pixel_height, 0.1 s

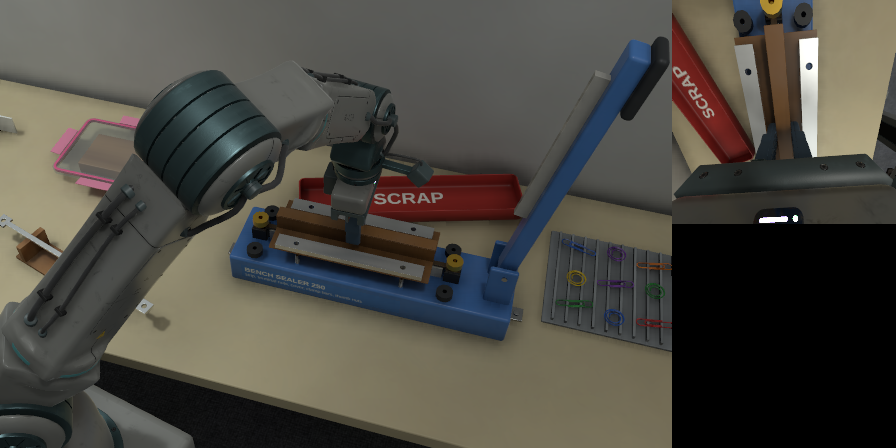R 45 835 729, 1 100 -1, -27 0 -96, 19. Base. Camera 951, 1 75 66, 100 -2 0

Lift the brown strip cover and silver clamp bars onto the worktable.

R354230117500500500496 B500500500
